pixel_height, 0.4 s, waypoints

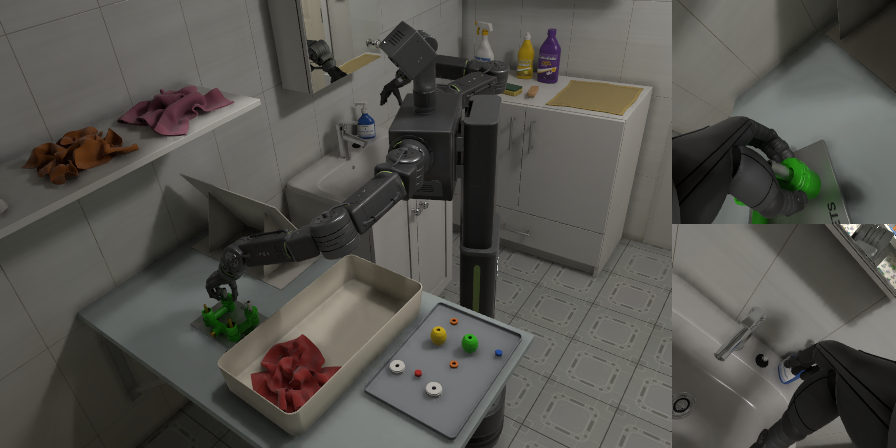R 124 831 2037, 0 100 0, -74 0 68, 81, tips 13 -10 103, 18 89 104, 3 90 105, -11 90 102, -24 88 86. L -422 984 1166, 0 100 0, 93 0 -36, 33, tips 13 -14 104, 20 -59 106, 5 -61 106, -8 -34 55, -18 -33 50. Base. Camera 1038, -6 55 83, 99 11 0

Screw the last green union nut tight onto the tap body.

R391104207500500500500 L226296053500549500482t501480496i499508498m500510497r500500497l500500498
